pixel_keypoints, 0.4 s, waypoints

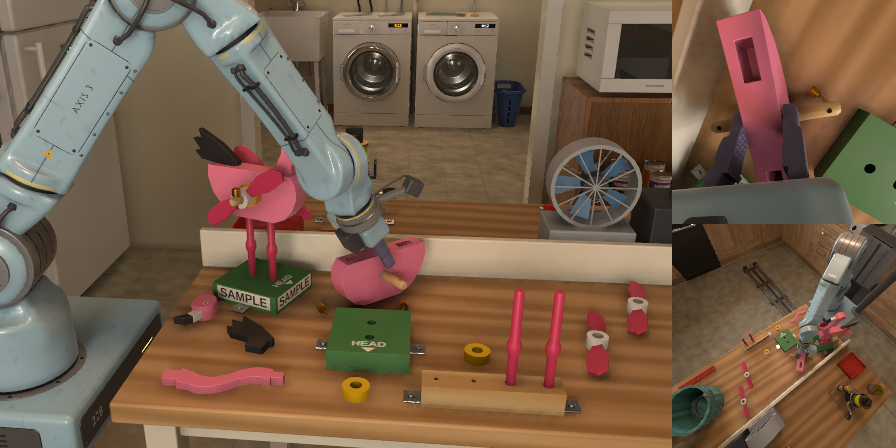R 76 54 1063, 43 69 58, 55 31 -77, 31. Base. Camera 518, -1 -93 -37

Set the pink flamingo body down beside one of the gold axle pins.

R517474502541550497556563506
